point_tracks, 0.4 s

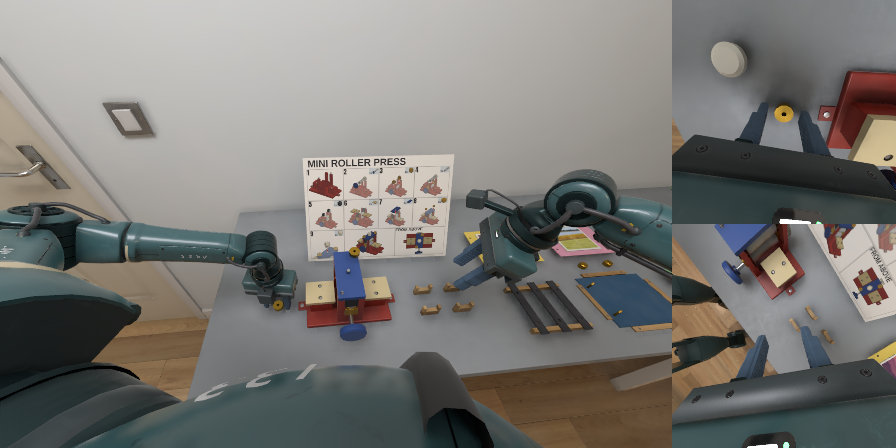R 238 89 462, -33 59 74, 32 -67 67, 46. L -148 201 621, -1 72 70, 100 7 -6, 43. Base. Camera 599, 0 -72 -70
0: (516.9, 235.3, 0.373)
1: (461.5, 285.1, 0.440)
2: (460.6, 257.0, 0.484)
10: (268.0, 275.2, 0.537)
11: (288.8, 303.2, 0.619)
12: (264.3, 301.0, 0.622)
base: (0.000, 0.000, 0.000)

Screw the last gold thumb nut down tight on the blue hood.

0: (517.0, 235.5, 0.373)
1: (461.6, 285.2, 0.439)
2: (460.7, 257.2, 0.484)
10: (268.5, 277.1, 0.541)
11: (280.7, 303.6, 0.624)
12: (272.9, 302.9, 0.625)
